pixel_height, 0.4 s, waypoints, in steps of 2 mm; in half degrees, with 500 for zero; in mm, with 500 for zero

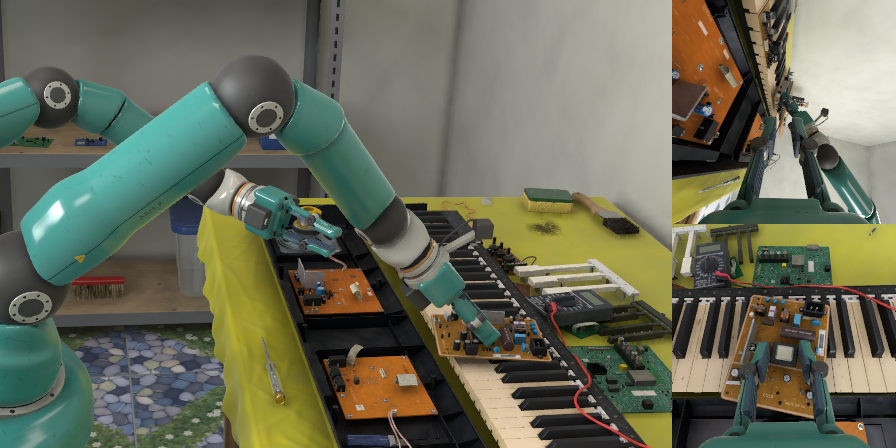R 247 644 1287, 68 72 15, 22 0 -98, 38. L 25 604 1474, 87 19 -46, 22 -97 2, 19. Camera 1502, 2 36 93, 100 -6 0

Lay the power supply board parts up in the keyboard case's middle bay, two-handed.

R431304424504500482499 L326239449
